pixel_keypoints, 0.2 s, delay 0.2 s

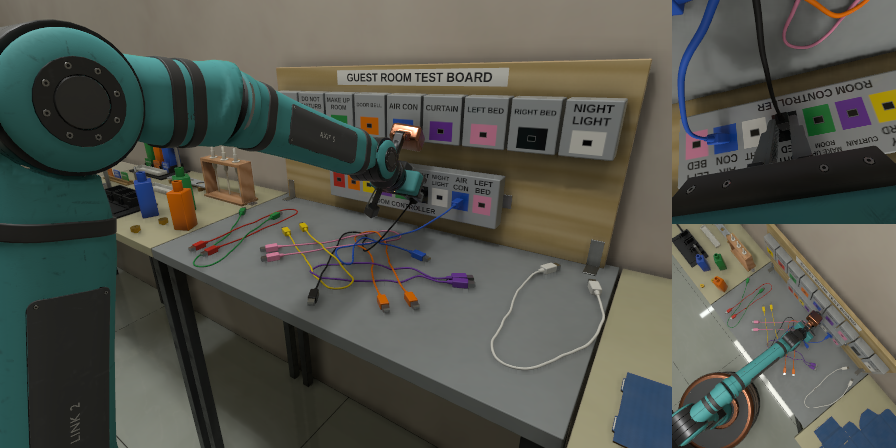R 186 -67 988, 52 26 81, -79 -20 58, 17. Camera 446, -5 -92 -39

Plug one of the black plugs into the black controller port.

R556429499582456502572453497
